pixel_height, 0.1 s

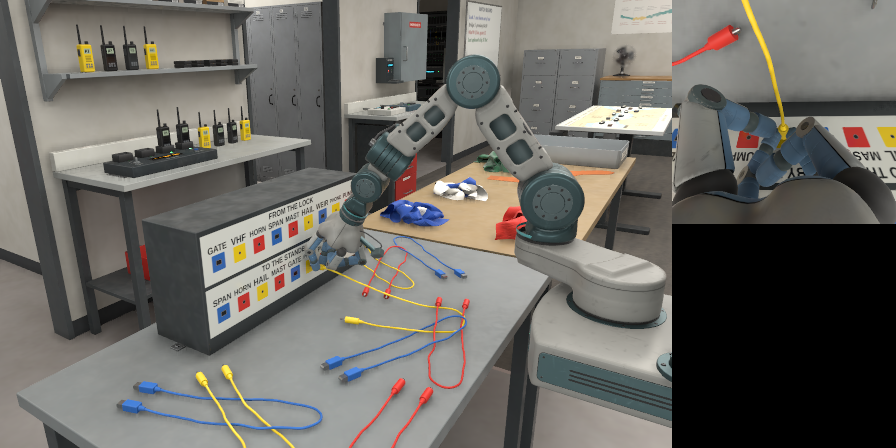R -40 492 1164, -41 86 29, -91 -36 -22, 22, tips 0 -25 127, -23 0 99, 0 17 155, -18 0 156. Base. Camera 571, -1 31 95, 100 2 0

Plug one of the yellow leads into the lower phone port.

R320265080500500500485t500500500i500500500m500480489r520500488 B500500500
